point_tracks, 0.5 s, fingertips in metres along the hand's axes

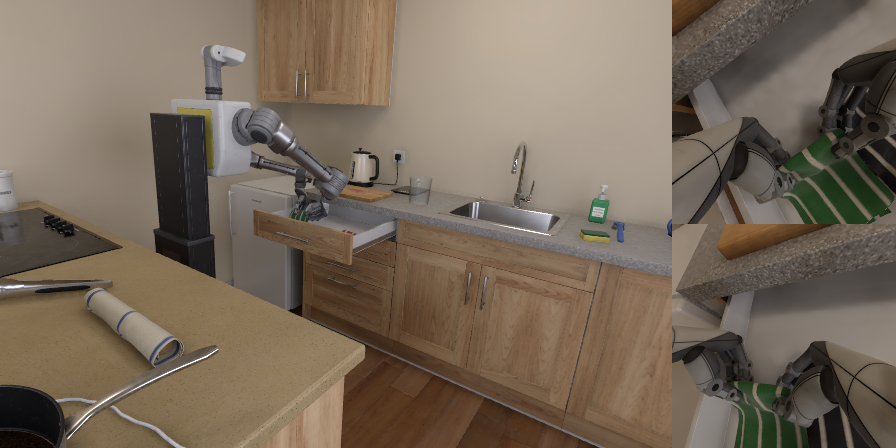R -151 -48 2161, -87 46 19, 42 49 76, 1, tips 17 41 134, 26 57 135, 7 59 135, -11 52 130. L -217 -59 2212, -40 85 -34, -43 -50 -76, 1, tips 17 -42 134, 25 -59 136, 6 -59 135, -11 -53 132. Base. Camera 1400, 4 -96 -28
0: (326.4, 203.9, 2.138)
1: (306.3, 213.2, 2.153)
2: (308.1, 215.1, 2.169)
3 thumb: (0.017, 0.041, 0.134)
4 index: (0.026, 0.057, 0.135)
5 middle: (0.007, 0.059, 0.135)
6 ring: (-0.011, 0.052, 0.130)
10: (305.0, 194.5, 2.252)
11: (294.9, 211.4, 2.204)
12: (296.8, 213.4, 2.220)
13 thumb: (0.017, -0.042, 0.134)
14 index: (0.025, -0.059, 0.136)
15 middle: (0.006, -0.059, 0.135)
16 ring: (-0.011, -0.053, 0.132)
base: (0.000, 0.000, 0.000)

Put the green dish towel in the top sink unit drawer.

0: (329.1, 204.3, 2.158)
1: (309.6, 214.2, 2.176)
2: (311.4, 215.9, 2.192)
3 thumb: (0.018, 0.052, 0.130)
4 index: (0.024, 0.050, 0.133)
5 middle: (0.007, 0.054, 0.133)
10: (307.5, 195.8, 2.272)
11: (298.1, 213.4, 2.229)
12: (300.0, 215.1, 2.244)
13 thumb: (0.018, -0.052, 0.131)
14 index: (0.023, -0.052, 0.133)
15 middle: (0.006, -0.055, 0.133)
16 ring: (-0.011, -0.054, 0.132)
